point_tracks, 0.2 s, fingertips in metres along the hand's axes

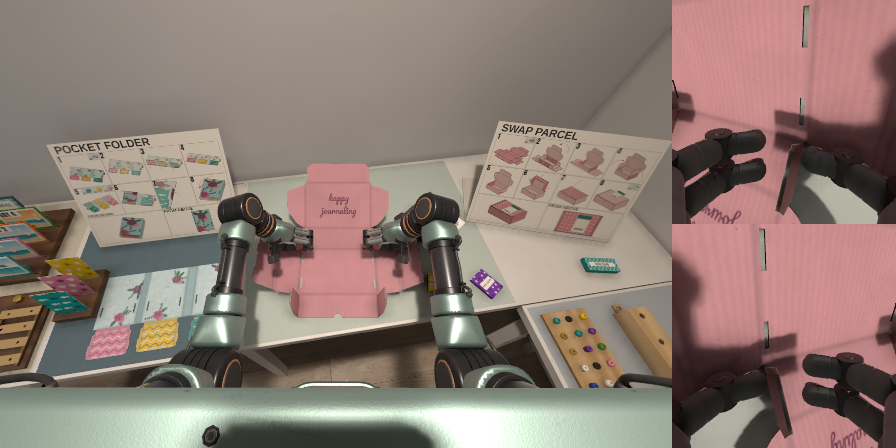R 111 65 792, -44 39 81, -90 -19 -39, 24, tips 0 -21 129, 12 21 131, -12 20 131. L -99 65 792, 44 39 81, -90 19 40, 24, tips 0 21 129, 12 -21 131, -12 -20 131. Base. Head 0 56. Camera 1545, 0 -55 -83
0: (401.4, 230.3, 0.695)
1: (381.2, 247.3, 0.801)
2: (367.8, 244.8, 0.783)
3 thumb: (0.000, -0.021, 0.129)
4 index: (0.012, 0.021, 0.131)
5 middle: (-0.012, 0.020, 0.131)
10: (273.1, 230.3, 0.695)
11: (292.9, 247.4, 0.801)
12: (306.3, 244.9, 0.783)
13 thumb: (0.000, 0.021, 0.129)
14 index: (0.012, -0.021, 0.131)
15 middle: (-0.012, -0.020, 0.131)
base: (0.000, 0.000, 0.000)
head: (0.001, 0.979)

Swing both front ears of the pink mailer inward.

0: (407.2, 252.5, 0.661)
1: (383.4, 257.5, 0.775)
2: (368.7, 256.6, 0.752)
3 thumb: (0.000, -0.024, 0.129)
4 index: (0.012, 0.023, 0.131)
5 middle: (-0.012, 0.022, 0.131)
10: (267.7, 253.2, 0.660)
11: (290.9, 257.7, 0.775)
12: (305.5, 256.9, 0.752)
13 thumb: (0.000, 0.023, 0.130)
14 index: (0.012, -0.023, 0.131)
15 middle: (-0.012, -0.022, 0.131)
